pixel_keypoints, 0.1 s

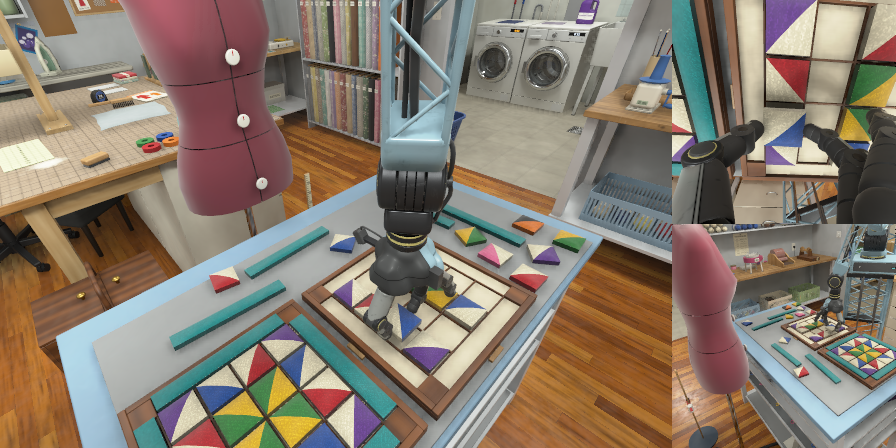R 115 164 611, 6 80 59, 74 -43 51, 52, tips 0 -39 176, 30 111 167, 0 36 178, -30 110 167. Base. Camera 563, -5 -81 -58

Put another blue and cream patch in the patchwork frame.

R564567511551653517572625502t500502500i500500500m500496499r500501500 B500500500
